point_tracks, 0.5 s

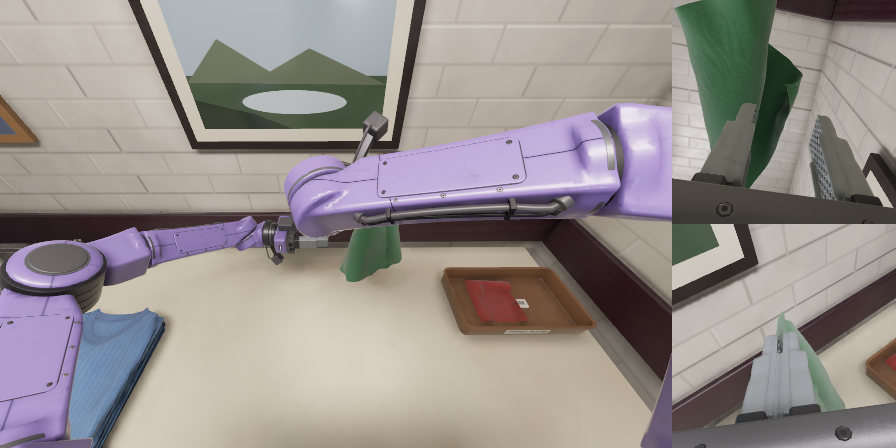R 80 -87 451, 45 -28 85, 87 33 -36, 2. L -32 28 638, 100 2 3, -1 -68 73, 44. Base. Head 0 43. Camera 757, 0 -73 -68
0: (352.5, 186.0, 0.349)
1: (372.0, 174.9, 0.455)
2: (383.1, 178.0, 0.447)
10: (277.6, 232.8, 0.634)
11: (323.3, 225.1, 0.661)
12: (322.7, 242.4, 0.614)
base: (0.000, 0.000, 0.000)
head: (0.001, 0.750)

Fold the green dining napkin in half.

0: (352.6, 186.0, 0.349)
1: (371.4, 174.7, 0.455)
2: (383.9, 178.2, 0.446)
10: (295.5, 220.7, 0.601)
11: (340.6, 217.8, 0.649)
12: (343.0, 234.8, 0.602)
head: (0.000, 0.750)
